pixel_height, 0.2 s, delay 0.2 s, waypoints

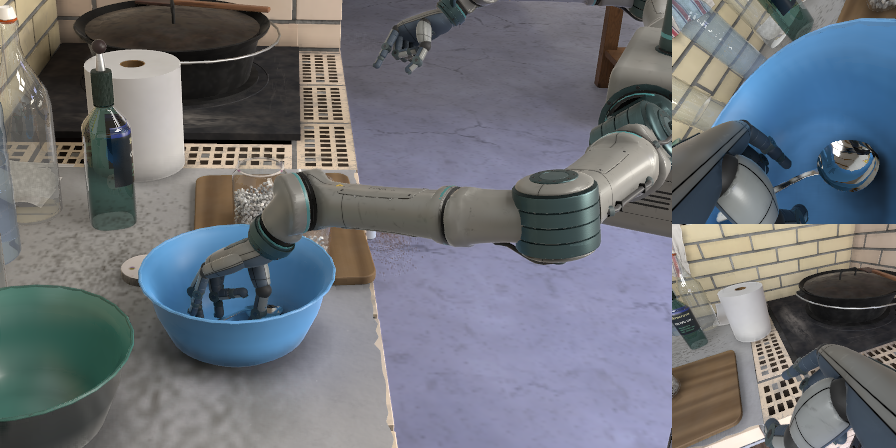R 142 593 1835, -28 73 -62, -85 12 52, 19, tips 15 28 122, 21 95 122, 5 29 74, -8 26 66, -19 29 67. L -123 749 1171, -4 99 -14, 91 -2 -42, 19, tips 15 -17 121, 21 -74 123, 6 -29 74, -12 -86 120, -28 -88 105. Camera 792, 1 46 89, 100 -3 0

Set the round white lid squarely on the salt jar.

R399065199500500500499t500500500i500499500m500500500r499500502l502500498 L231304060500500500501t500501500i500500500m500500500r500500501l500500500
